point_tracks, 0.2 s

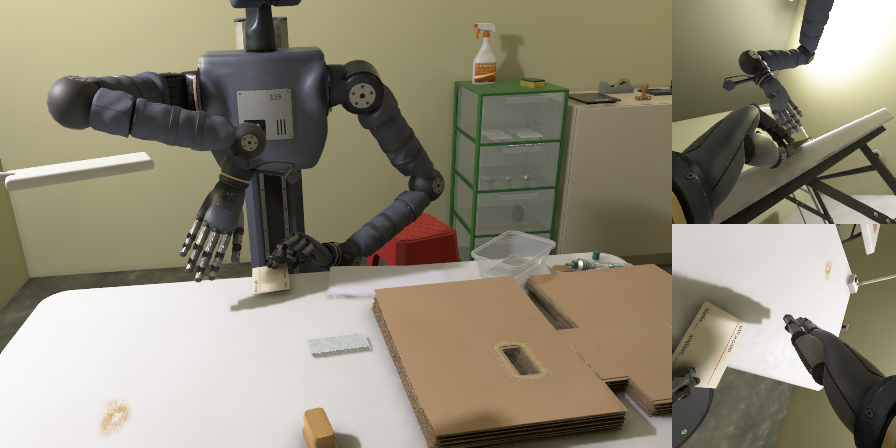R -230 48 1180, -28 69 67, -19 64 -74, 30, tips 55 104 75, 27 143 97, 4 153 102, -17 145 98, -40 122 87. L -132 92 1275, -65 52 -56, 21 82 53, 0, tips 15 -40 124, 24 -52 125, 6 -54 125, -10 -40 65, -21 -39 59. Camera 550, -3 -93 -36
0: (230.1, 204.7, 1.099)
1: (224.5, 238.9, 1.198)
2: (216.3, 255.6, 1.161)
3: (0.055, 0.104, 0.075)
4: (0.027, 0.143, 0.097)
5: (0.004, 0.153, 0.102)
6: (-0.017, 0.145, 0.098)
7: (-0.040, 0.122, 0.087)
10: (311.3, 235.7, 1.342)
11: (275.5, 268.8, 1.280)
12: (273.1, 261.6, 1.270)
13: (0.015, -0.040, 0.124)
14: (0.024, -0.052, 0.125)
15: (0.006, -0.054, 0.125)
16: (-0.010, -0.040, 0.065)
17: (-0.021, -0.039, 0.059)

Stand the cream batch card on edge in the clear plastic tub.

4: (0.027, 0.143, 0.096)
7: (-0.040, 0.124, 0.084)
10: (311.3, 235.6, 1.341)
11: (275.6, 268.7, 1.280)
12: (273.1, 261.3, 1.269)
13: (0.016, -0.050, 0.120)
14: (0.023, -0.047, 0.123)
15: (0.006, -0.049, 0.123)
16: (-0.010, -0.040, 0.063)
17: (-0.021, -0.039, 0.057)
